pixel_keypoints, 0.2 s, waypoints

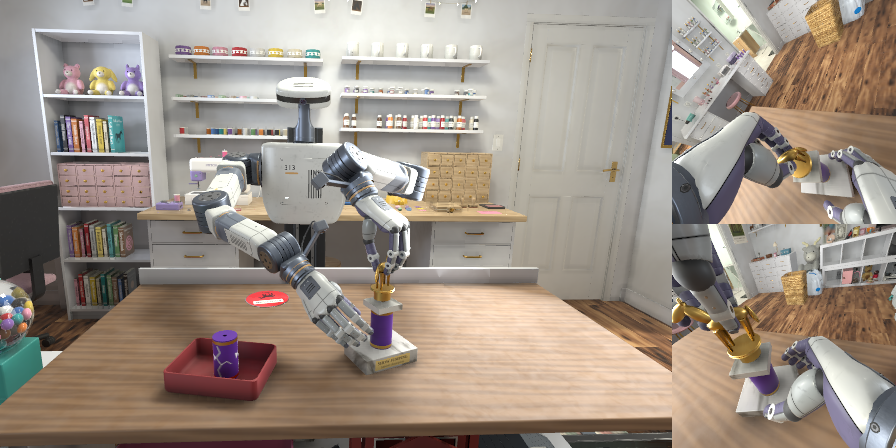R 48 194 823, 73 64 26, 16 20 -97, 74, tips 15 2 125, 21 91 126, 4 91 125, -13 92 122, -28 93 108. L 94 82 797, 2 99 17, -77 -9 63, 10, tips 15 -31 124, 20 -56 126, 4 -56 126, -12 -49 122, -28 -50 110. Base. Camera 439, 2 -98 -21

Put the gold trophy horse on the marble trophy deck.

R479589500518630497528658504t500500500i500500500m500500500r500500500l500499500 L547473501542563497552565505t502481494i499514494m500507497r500500500l500500500 B500500500
